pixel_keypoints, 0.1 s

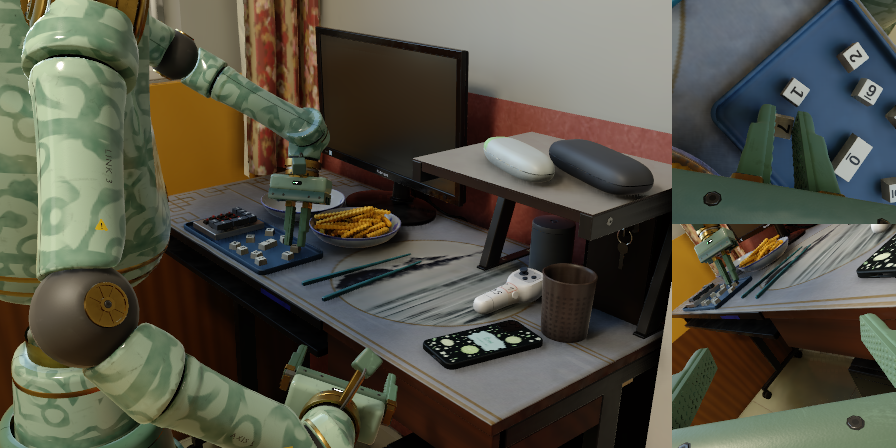R 12 189 1019, 14 -25 96, 95 30 -5, 110. L -78 30 1496, -11 99 -5, -96 -9 27, 15. Base. Camera 579, -1 -94 -35

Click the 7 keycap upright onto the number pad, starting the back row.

R495782500 L466411495452503496462506497 B500500500
